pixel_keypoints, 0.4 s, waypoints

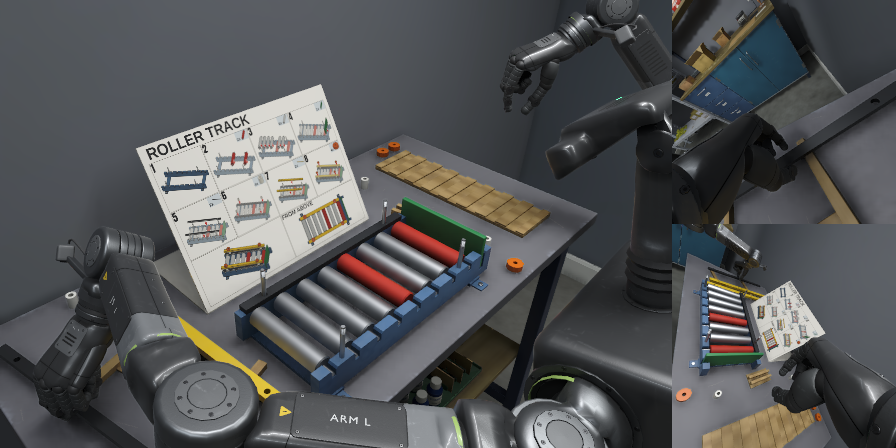R 336 -218 1058, -20 82 54, -97 -11 -19, 9, tips 15 30 124, 16 64 126, 6 43 74, -10 40 66, -21 39 60. L -359 247 798, -2 83 56, 56 -46 69, 14, tips 15 -26 124, 15 -67 126, 6 -43 75, -10 -40 66, -22 -39 60. Base. Camera 693, 2 -83 -56

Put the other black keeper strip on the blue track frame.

R705227500688325501671321500t500500500i500500500m500500500r500500500l500500500 L223678506252761501237777511t499493500i500510500m501499499r500500499l501500499 B500500500
